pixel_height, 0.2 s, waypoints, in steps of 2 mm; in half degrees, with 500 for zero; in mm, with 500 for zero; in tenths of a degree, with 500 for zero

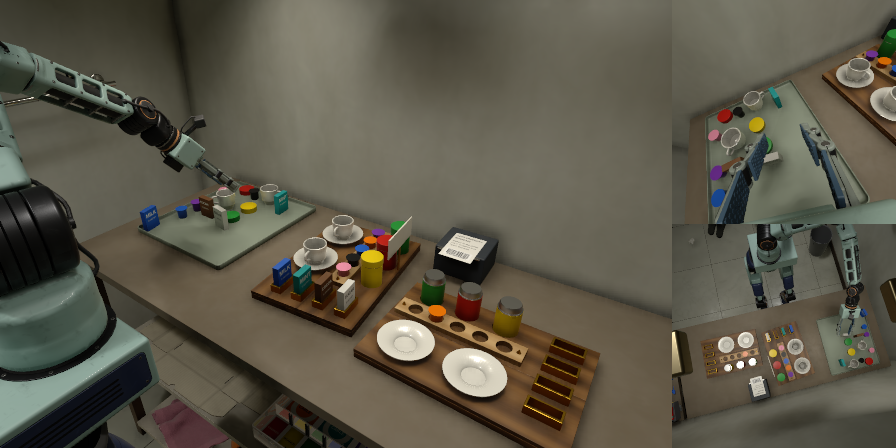R -302 476 1099, 49 75 45, 68 0 -74, 58. Base. Camera 1424, -1 49 87, 100 1 0

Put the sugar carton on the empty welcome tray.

R214185461505497496500 B500500500
